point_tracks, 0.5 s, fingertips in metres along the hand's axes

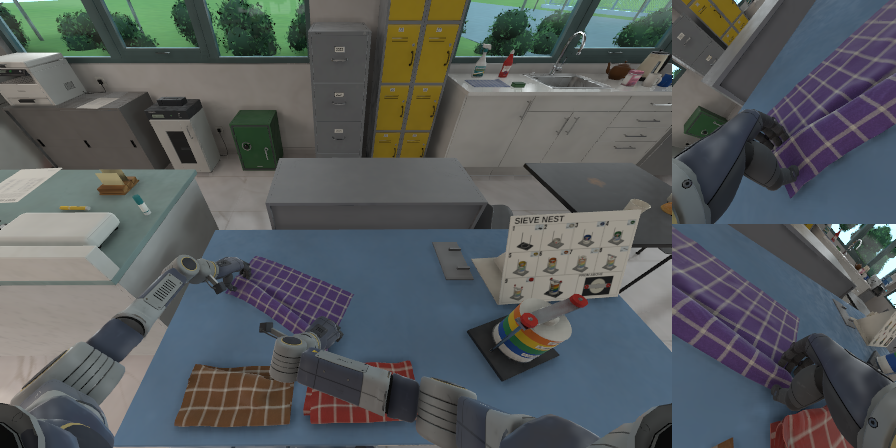R -44 341 720, 2 69 72, 53 -62 58, 29, tips 15 25 124, 21 69 125, 4 69 125, -13 69 122, -28 71 109. L -334 203 861, 2 69 72, -53 62 -58, 41, tips 15 -18 124, 21 -74 125, 4 -73 125, -13 -74 122, -27 -76 109. Base. Head 0 44. Camera 1562, 0 -72 -70
0: (316.7, 322.7, 0.634)
1: (315.1, 346.7, 0.706)
2: (324.5, 331.9, 0.734)
3 thumb: (0.015, 0.025, 0.124)
4 index: (0.021, 0.069, 0.125)
5 middle: (0.004, 0.069, 0.125)
6 ring: (-0.013, 0.069, 0.122)
7 little: (-0.028, 0.071, 0.109)
10: (228.2, 261.0, 0.774)
11: (233.2, 287.4, 0.843)
12: (246.1, 274.3, 0.878)
13 thumb: (0.015, -0.018, 0.124)
14 index: (0.021, -0.074, 0.125)
15 middle: (0.004, -0.073, 0.125)
16 ring: (-0.013, -0.074, 0.122)
17 little: (-0.027, -0.076, 0.109)
base: (0.000, 0.000, 0.000)
head: (0.001, 0.769)

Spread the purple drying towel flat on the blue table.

0: (315.9, 323.9, 0.633)
1: (312.6, 350.7, 0.700)
2: (325.5, 330.4, 0.738)
3 thumb: (0.015, 0.013, 0.124)
4 index: (0.021, 0.074, 0.125)
5 middle: (0.004, 0.075, 0.125)
6 ring: (-0.013, 0.074, 0.122)
7 little: (-0.028, 0.076, 0.109)
10: (226.5, 263.2, 0.772)
11: (229.4, 291.8, 0.835)
12: (246.9, 274.2, 0.882)
13 thumb: (0.016, -0.005, 0.124)
14 index: (0.021, -0.082, 0.125)
15 middle: (0.004, -0.080, 0.125)
16 ring: (-0.013, -0.082, 0.122)
17 little: (-0.027, -0.083, 0.109)
